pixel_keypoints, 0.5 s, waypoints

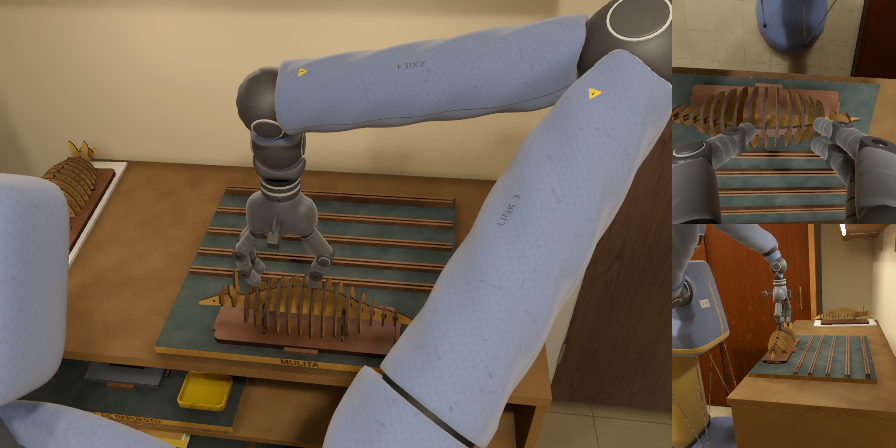R -87 84 1067, -2 76 65, -99 -12 11, 75, tips 0 -49 177, 15 48 178, -15 48 178. Base. Camera 905, -4 -76 -65

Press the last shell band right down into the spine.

R447486494477574496419561494t500499499i500500500m500501500 B500500500
